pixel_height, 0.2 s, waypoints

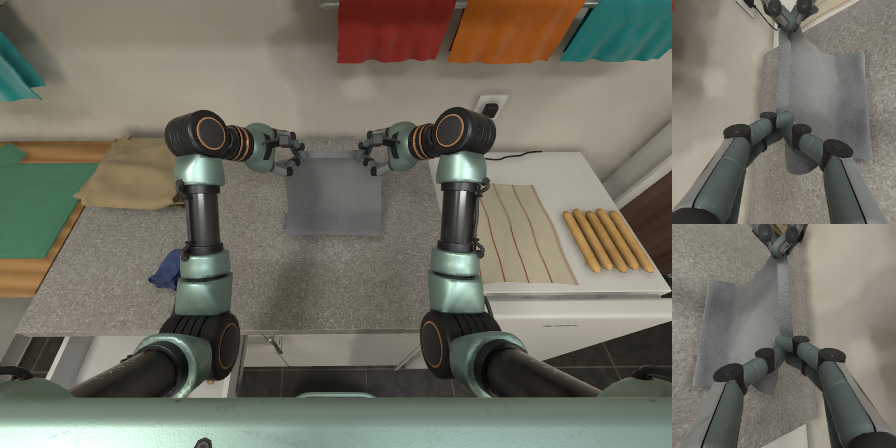R 64 460 488, -56 66 51, -1 -61 79, 0, tips 0 -7 145, 12 -1 145, -12 8 146. L -83 462 488, 55 65 52, 0 62 -79, 0, tips 0 5 145, 12 2 144, -12 -8 147. Base. Head 0 56. Camera 829, 0 83 55, 100 0 0

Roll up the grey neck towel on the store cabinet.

R364154362500501499500t500516491i500493496m500488495 L297155360500500501500t500484491i500506497m500514494 B500500500
